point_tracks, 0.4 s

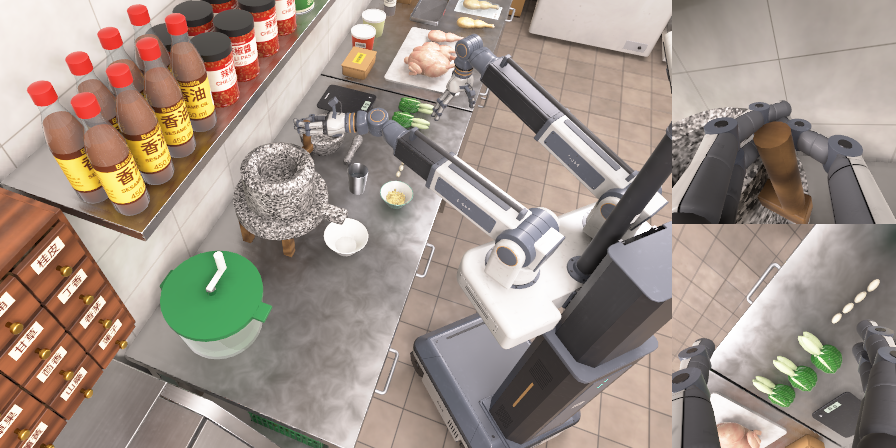R 413 -401 1740, -1 62 79, -92 31 -25, 126, tips 0 -75 146, 12 74 147, -12 74 147. L -116 -305 1514, -99 -1 16, 14 -61 78, 0, tips 0 -2 140, 12 -2 144, -12 0 145. Camera 1349, 1 -62 -79
0: (459.9, 79.7, 1.646)
1: (470.6, 103.5, 1.759)
2: (434.8, 114.0, 1.722)
3: (0.000, -0.075, 0.146)
4: (0.012, 0.074, 0.147)
5: (-0.012, 0.074, 0.147)
10: (336.0, 122.2, 1.495)
11: (297.8, 121.5, 1.522)
12: (296.5, 124.5, 1.506)
13: (0.000, -0.002, 0.140)
14: (0.012, -0.002, 0.144)
15: (-0.012, 0.000, 0.145)

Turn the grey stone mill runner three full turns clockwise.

0: (460.1, 79.8, 1.645)
1: (470.8, 103.6, 1.758)
2: (435.0, 114.0, 1.721)
10: (352.9, 137.4, 1.453)
11: (312.5, 140.7, 1.469)
12: (312.3, 144.1, 1.453)
13: (0.000, -0.024, 0.125)
14: (0.012, 0.016, 0.133)
15: (-0.012, 0.021, 0.132)
